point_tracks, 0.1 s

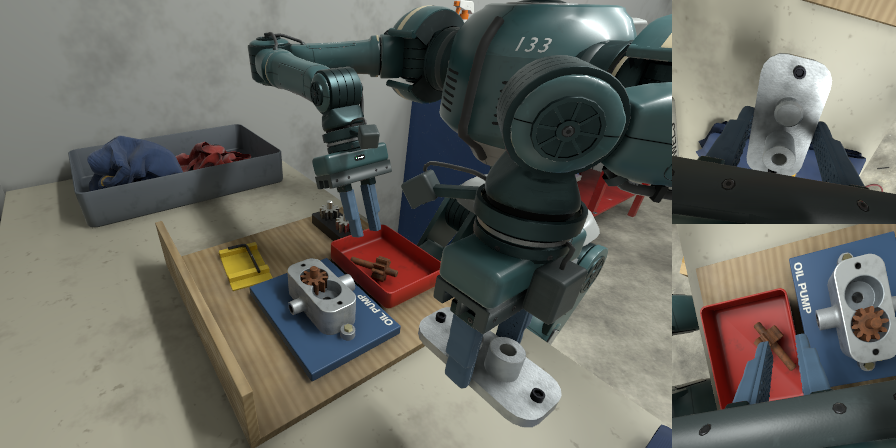R 46 3 597, 22 96 18, -83 28 -48, 24. L 132 113 336, -1 86 51, 83 -28 48, 58. Base. Camera 432, 1 -86 -51
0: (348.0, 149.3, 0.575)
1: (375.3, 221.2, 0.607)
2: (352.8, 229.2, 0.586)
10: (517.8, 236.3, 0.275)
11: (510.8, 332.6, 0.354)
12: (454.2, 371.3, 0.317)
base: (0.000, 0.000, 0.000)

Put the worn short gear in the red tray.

0: (329.7, 154.4, 0.521)
1: (349.5, 229.7, 0.577)
2: (324.9, 238.3, 0.556)
10: (518.1, 235.5, 0.275)
11: (507.7, 334.2, 0.352)
12: (458.3, 367.9, 0.319)
